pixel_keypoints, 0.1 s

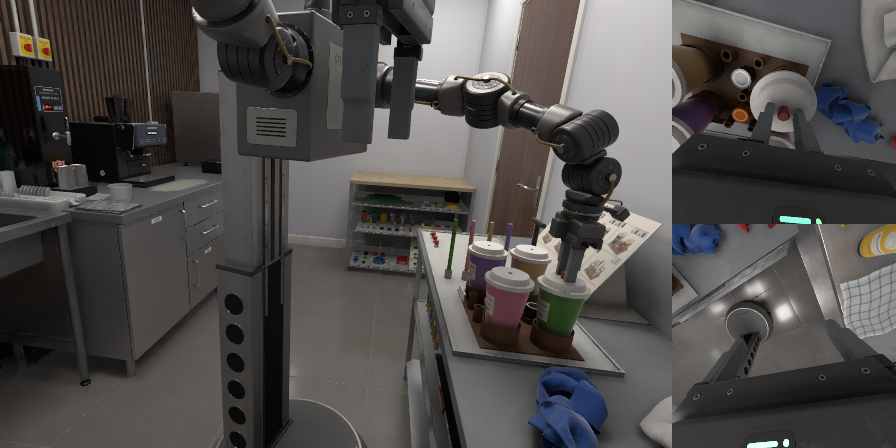R 39 -82 310, -5 96 27, -40 23 -89, 110. L 482 103 769, -5 96 28, -15 26 -95, 27. Base. Camera 463, 5 -96 -27

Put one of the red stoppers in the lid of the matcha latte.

R558124499 L741489500733579496721564504 B500500500
